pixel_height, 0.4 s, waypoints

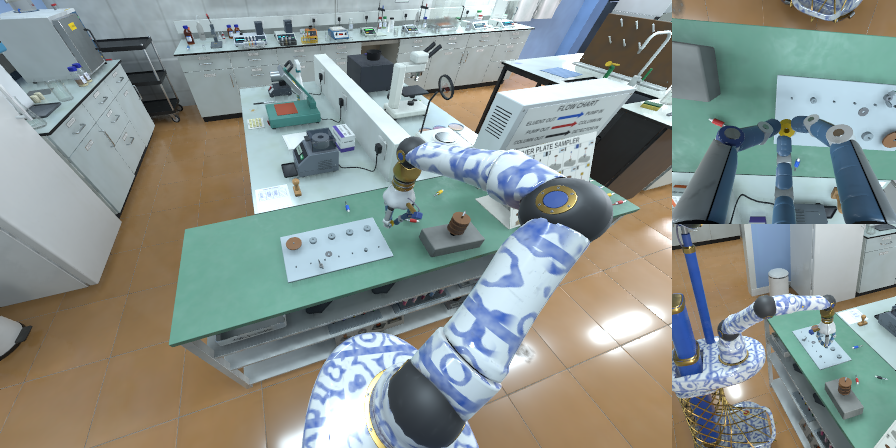R 180 573 539, -2 100 4, -99 -2 15, 13, tips 0 -13 146, 16 9 147, -11 6 146. Base. Camera 732, 0 74 67, 100 0 0

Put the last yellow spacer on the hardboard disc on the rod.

R437208192502505499487t500507497i488494495m510496495 B500500500
